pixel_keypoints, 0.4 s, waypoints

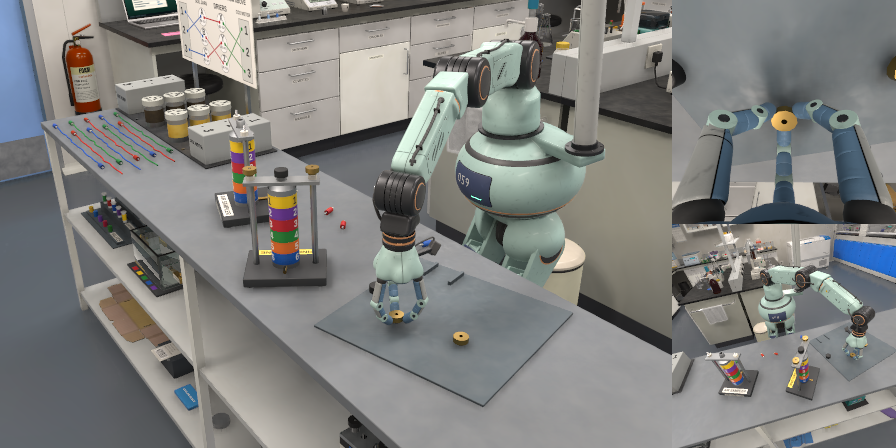R 116 172 1360, 1 90 43, 11 43 -90, 23, tips 0 -19 146, 17 9 146, -17 10 146. Base. Camera 783, -2 -90 -44

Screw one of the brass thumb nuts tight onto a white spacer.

R534451563530528554537536567t500510496i487493493m513492493 B500500500
